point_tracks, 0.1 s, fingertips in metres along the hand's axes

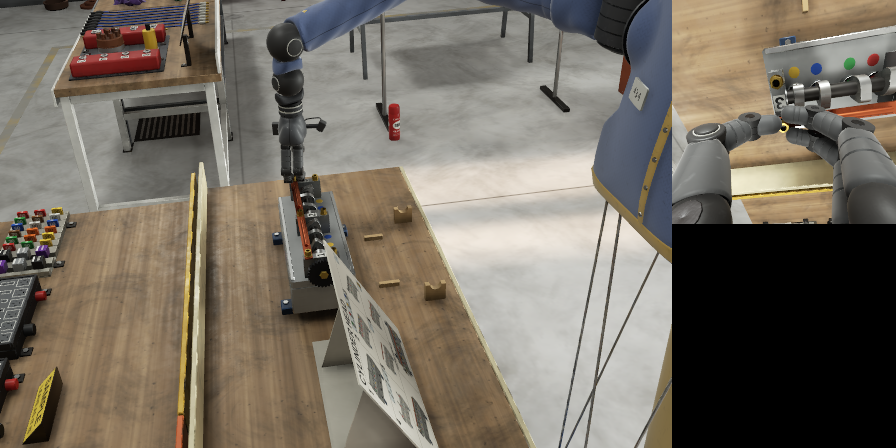R -102 -123 1931, 5 85 53, -7 53 -84, 1, tips 0 -14 159, 15 6 157, -15 13 160. Base. Camera 1081, -5 -85 -52
0: (291.9, 133.6, 1.868)
1: (296.2, 173.7, 1.940)
2: (295.2, 177.7, 1.922)
3 thumb: (0.000, -0.014, 0.159)
4 index: (0.015, 0.006, 0.157)
5 middle: (-0.015, 0.013, 0.160)
base: (0.000, 0.000, 0.000)

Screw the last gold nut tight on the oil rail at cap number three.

0: (291.0, 134.6, 1.864)
1: (296.9, 175.1, 1.935)
2: (293.0, 178.5, 1.920)
3 thumb: (0.000, -0.007, 0.155)
5 middle: (-0.015, 0.006, 0.157)
